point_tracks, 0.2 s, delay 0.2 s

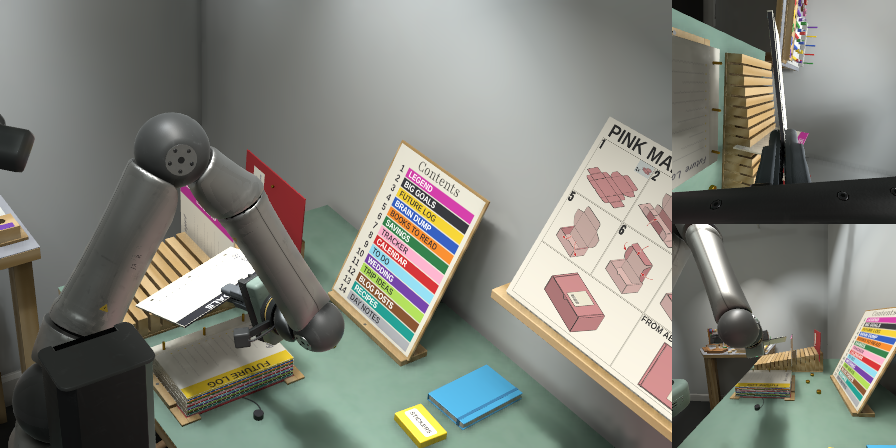R -173 113 1781, -66 -17 73, -24 -87 -43, 2. Camera 1282, 6 -84 -54
0: (274.9, 309.1, 1.693)
1: (231.7, 297.9, 1.786)
2: (227.8, 286.3, 1.777)

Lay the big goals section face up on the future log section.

0: (275.1, 375.8, 1.739)
1: (237.6, 348.6, 1.832)
2: (236.7, 338.6, 1.823)
